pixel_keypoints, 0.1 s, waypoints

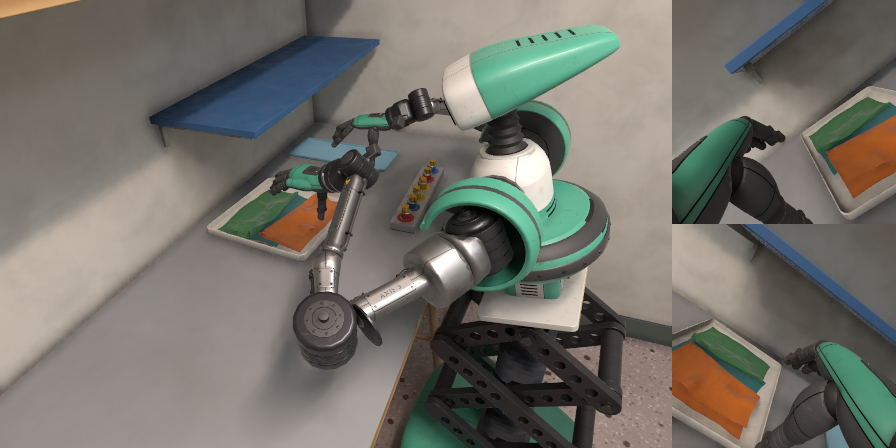R 48 -193 1278, -33 73 59, -86 -49 13, 96, tips 15 -11 123, 21 103 125, 4 105 125, -13 106 122, -28 104 102. L -79 -53 1083, -25 61 75, 79 58 -21, 96, tips 15 11 123, 21 -100 126, 4 -105 125, -13 -106 122, -28 -103 103. Base. Camera 760, -5 -83 -56

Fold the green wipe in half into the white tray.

done
